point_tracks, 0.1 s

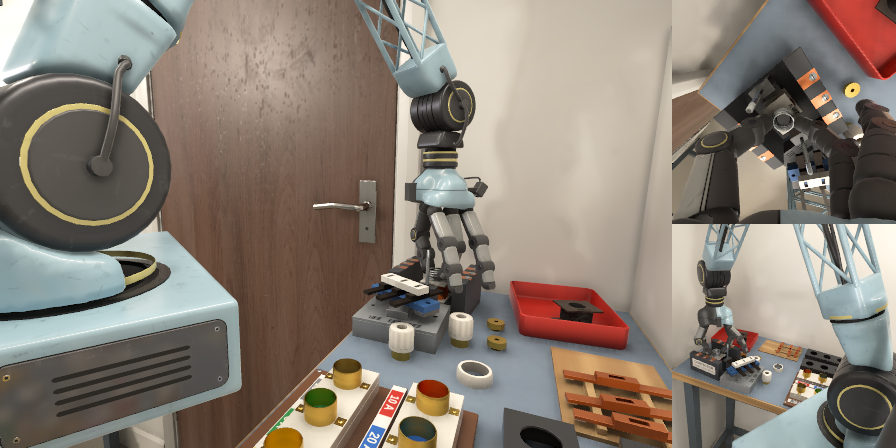R 183 76 677, 0 99 15, 30 14 -94, 26, tips 0 -26 176, 30 101 173, 0 23 178, -30 100 173. Camera 264, 0 -99 -17
0: (437.7, 198.9, 0.660)
1: (428.4, 261.4, 0.699)
2: (442.5, 267.6, 0.655)
3: (0.000, -0.026, 0.176)
4: (0.030, 0.101, 0.173)
5: (0.000, 0.023, 0.178)
6: (-0.030, 0.100, 0.173)

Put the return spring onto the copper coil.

0: (437.7, 198.9, 0.660)
1: (430.5, 262.3, 0.692)
2: (440.2, 266.5, 0.662)
4: (0.030, 0.100, 0.174)
5: (0.000, 0.021, 0.178)
